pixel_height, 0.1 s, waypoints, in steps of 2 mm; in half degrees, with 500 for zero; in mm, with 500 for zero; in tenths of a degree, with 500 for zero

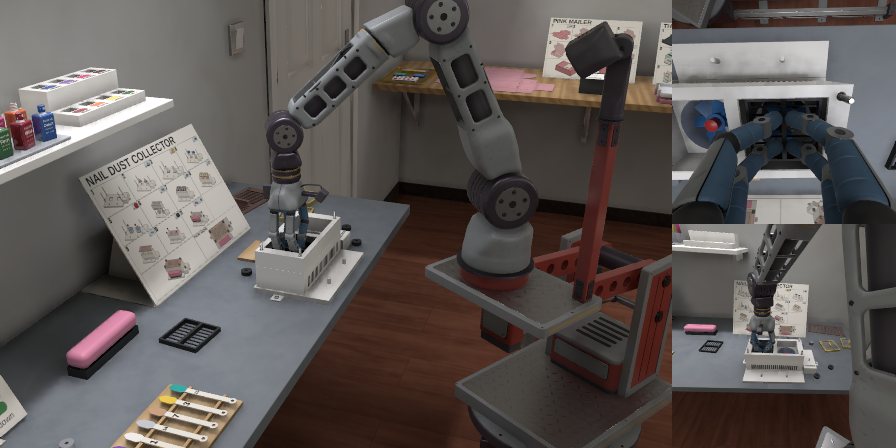R -97 660 1386, 3 100 -1, -33 0 -94, 2, tips 18 -9 146, 18 9 146, -18 10 146, -18 -9 146. Base. Camera 1530, 0 40 92, 100 0 0

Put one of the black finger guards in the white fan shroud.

R290247432502500501498t500503498i500495498m501497499r501503499 B499500500
